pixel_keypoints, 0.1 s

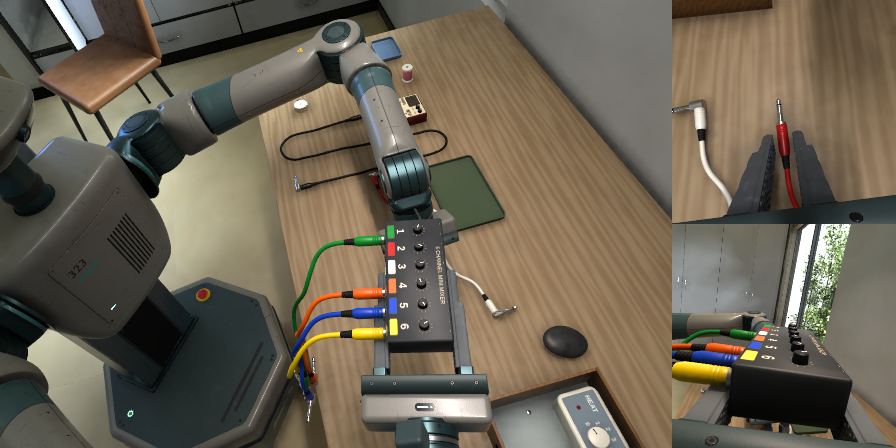R 99 73 581, 4 -82 58, 99 -6 -16, 70. L 180 143 893, 26 86 43, -95 32 -7, 21. Camera 1601, -14 -58 -80

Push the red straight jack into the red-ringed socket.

R585735499547589497612585501 L582533501589615502599609500
